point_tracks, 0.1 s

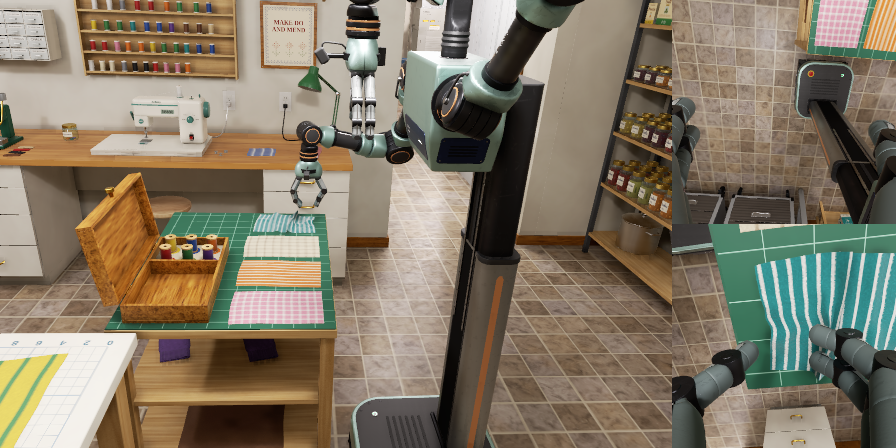R -94 -74 1773, -3 92 40, -100 -3 -2, 38, tips 0 -28 146, 12 27 147, -12 27 147. L 41 -189 975, -3 92 40, -8 -40 91, 126, tips 0 75 145, 12 -74 147, -12 -74 147. Base. Camera 1582, 3 -92 -40
0: (307.6, 166.7, 1.725)
1: (315.8, 201.2, 1.773)
2: (298.5, 200.8, 1.772)
3: (0.000, -0.028, 0.146)
4: (0.012, 0.027, 0.147)
5: (-0.012, 0.027, 0.147)
10: (360.7, 52.8, 0.928)
11: (353.0, 112.6, 1.042)
12: (362.2, 130.1, 0.908)
13: (0.000, 0.075, 0.145)
14: (0.012, -0.074, 0.147)
15: (-0.012, -0.074, 0.147)
base: (0.000, 0.000, 0.000)

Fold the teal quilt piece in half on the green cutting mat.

0: (307.4, 166.8, 1.725)
1: (315.6, 201.3, 1.773)
2: (298.3, 200.8, 1.771)
3: (0.000, -0.028, 0.145)
10: (360.7, 53.0, 0.927)
11: (352.9, 112.8, 1.042)
12: (362.2, 130.3, 0.908)
base: (-0.001, -0.001, 0.000)
